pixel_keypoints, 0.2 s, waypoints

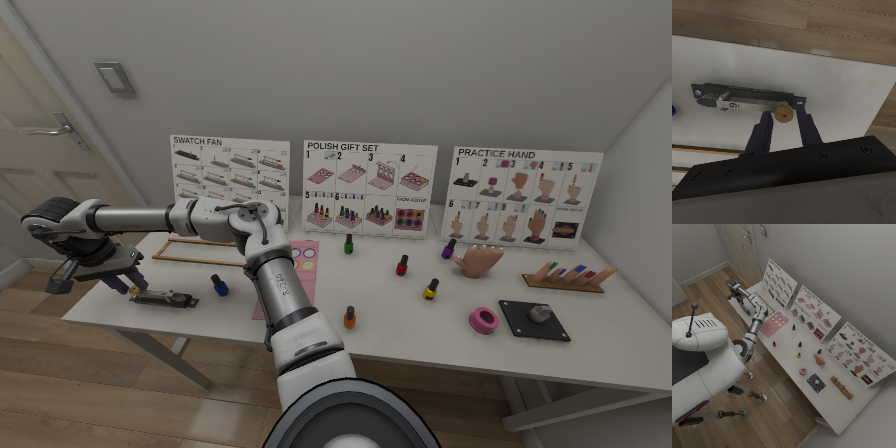R -509 157 561, 0 74 67, -97 16 -18, 33. Base. Camera 548, 0 -74 -67

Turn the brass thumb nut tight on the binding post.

R265547505310590504287596504 B500500500
